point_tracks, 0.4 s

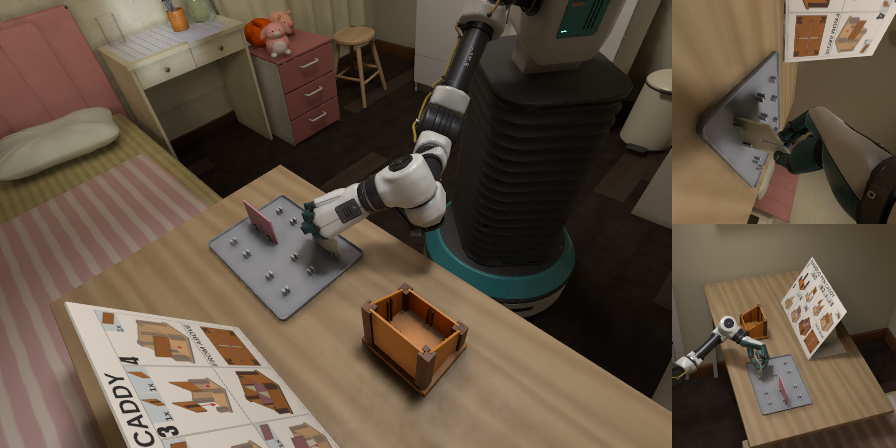R -41 -3 753, -49 1 87, -73 54 -42, 3, tips 15 37 125, 24 55 126, 6 55 126, -10 40 66, -22 39 59. Base. Camera 601, -11 -70 -71
0: (345.5, 220.4, 0.649)
1: (319.3, 218.4, 0.758)
2: (310.8, 224.6, 0.748)
3: (0.015, 0.037, 0.125)
4: (0.024, 0.055, 0.126)
5: (0.006, 0.055, 0.126)
6: (-0.010, 0.040, 0.066)
7: (-0.022, 0.039, 0.059)
base: (0.000, 0.000, 0.000)

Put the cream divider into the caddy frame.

0: (345.9, 220.9, 0.650)
1: (319.1, 219.3, 0.759)
2: (311.8, 224.6, 0.750)
3: (0.015, 0.041, 0.124)
4: (0.023, 0.052, 0.125)
5: (0.006, 0.053, 0.125)
6: (-0.010, 0.040, 0.064)
7: (-0.021, 0.039, 0.057)
